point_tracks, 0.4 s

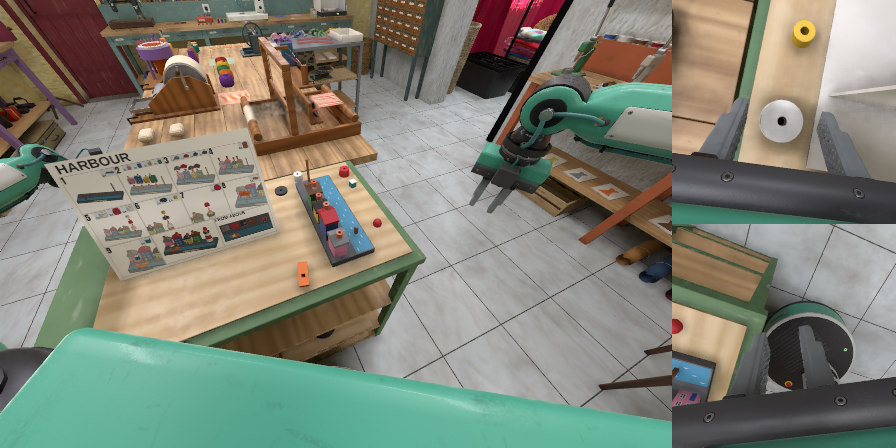R 329 -46 501, -2 65 76, 80 46 -38, 27. L -606 -60 692, 47 38 80, 42 70 -58, 62. Base. Camera 554, 0 -65 -76
0: (516.3, 155.2, 0.409)
1: (471.5, 197.9, 0.510)
2: (493.5, 206.9, 0.492)
10: (86.0, 183.1, 0.596)
11: (137.3, 212.4, 0.668)
12: (139.8, 195.2, 0.716)
base: (0.000, 0.000, 0.000)

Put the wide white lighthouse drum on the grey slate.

0: (516.2, 155.2, 0.410)
1: (471.4, 197.8, 0.510)
2: (493.4, 206.9, 0.492)
10: (90.8, 188.4, 0.610)
11: (140.4, 216.7, 0.681)
12: (142.9, 199.5, 0.729)
